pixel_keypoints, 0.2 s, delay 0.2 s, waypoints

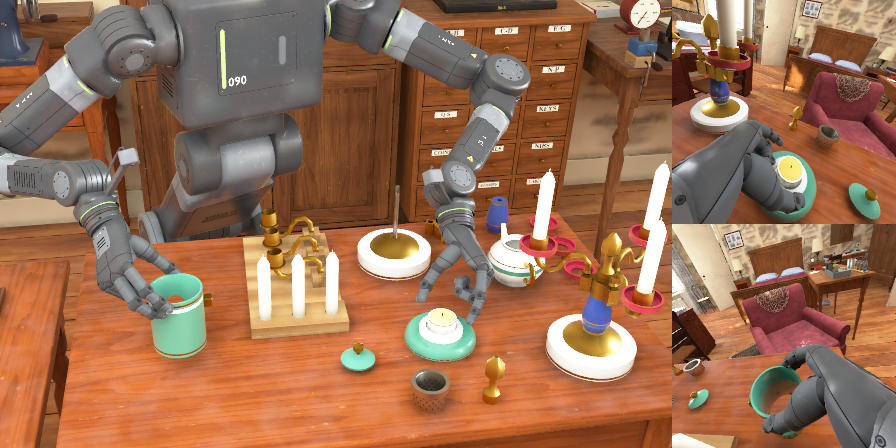R -249 101 1252, 73 62 29, -9 50 -86, 73, tips 15 0 125, 24 89 126, 6 88 125, -9 41 57, -21 41 52. L 178 131 1345, -47 87 -16, -77 -32 55, 52, tips 15 -1 124, 15 -92 125, 6 -43 74, -10 -40 66, -22 -39 60. Camera 856, 1 -86 -51

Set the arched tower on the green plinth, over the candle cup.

R336530479402576484399621493t502527500i499487500m500487498r500500500l500500500 L656458527613547517652564525t500500500i500500500m500500500r500500500l500500500
